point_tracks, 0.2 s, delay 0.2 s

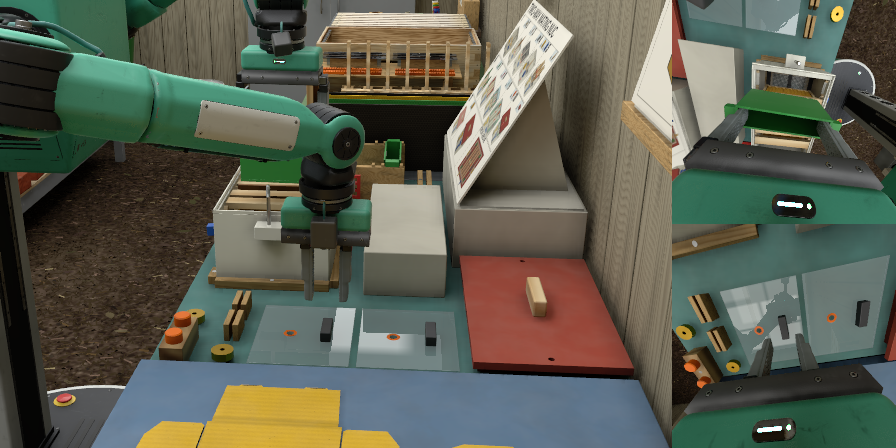R -12 86 1134, -1 93 37, 100 4 -8, 34. L -77 -138 1282, 0 93 37, -99 -5 11, 102. Base. Camera 1344, 0 -93 -36
0: (325.9, 202.9, 1.090)
1: (305.0, 288.1, 1.136)
2: (346.0, 290.0, 1.132)
10: (281.2, 47.7, 1.238)
11: (242.1, 127.9, 1.289)
12: (323.8, 130.8, 1.276)
base: (0.000, 0.000, 0.000)

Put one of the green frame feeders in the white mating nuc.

0: (326.2, 202.6, 1.090)
1: (305.3, 287.8, 1.137)
2: (346.2, 289.8, 1.133)
10: (273.7, 67.8, 1.223)
11: (233.1, 149.0, 1.271)
12: (318.5, 150.9, 1.262)
